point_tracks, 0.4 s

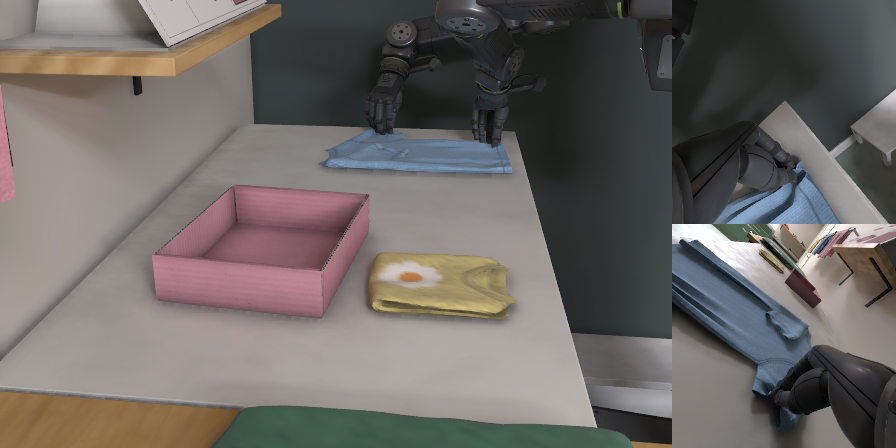R 108 -196 1629, -2 95 32, -44 28 -85, 0, tips 12 35 105, 17 36 103, 4 43 106, -11 38 102, -24 40 91. L 314 -163 1542, 0 95 32, -12 32 -94, 0, tips 12 -33 105, 19 -43 106, 3 -42 106, -11 -38 102, -23 -40 92. Base. Camera 429, -1 -93 -37
0: (389.1, 71.6, 1.591)
1: (388.7, 128.6, 1.638)
2: (385.0, 130.3, 1.621)
3: (0.012, 0.035, 0.105)
4: (0.017, 0.036, 0.103)
5: (0.004, 0.043, 0.106)
6: (-0.011, 0.038, 0.102)
7: (-0.024, 0.040, 0.091)
10: (498.1, 79.9, 1.503)
11: (494.2, 142.0, 1.533)
12: (493.5, 139.8, 1.551)
13: (0.012, -0.033, 0.105)
14: (0.019, -0.043, 0.106)
15: (0.003, -0.042, 0.106)
16: (-0.011, -0.038, 0.102)
17: (-0.023, -0.040, 0.092)
base: (0.000, 0.000, 0.000)

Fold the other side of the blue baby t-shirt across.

0: (388.9, 70.4, 1.589)
1: (388.4, 127.6, 1.635)
2: (384.9, 129.3, 1.618)
3: (0.018, 0.073, 0.080)
4: (0.015, 0.019, 0.093)
5: (0.004, 0.030, 0.099)
7: (-0.023, 0.040, 0.091)
10: (498.0, 80.4, 1.503)
11: (494.1, 142.5, 1.532)
12: (493.4, 140.3, 1.551)
13: (0.019, -0.073, 0.080)
14: (0.015, -0.019, 0.093)
15: (0.005, -0.028, 0.098)
16: (-0.011, -0.039, 0.102)
17: (-0.023, -0.041, 0.092)
